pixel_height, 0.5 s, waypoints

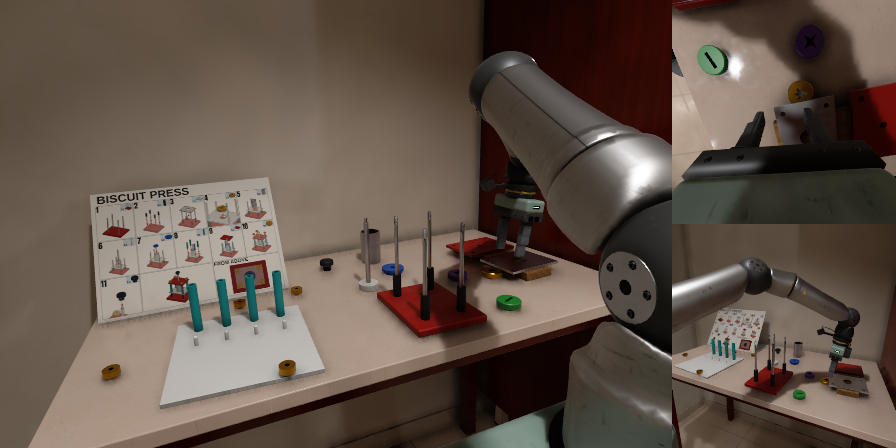R 394 304 881, -15 99 -4, -26 0 96, 56. Base. Camera 387, -1 24 97, 100 6 0

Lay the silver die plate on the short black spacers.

R530247071505487483500 B500500500
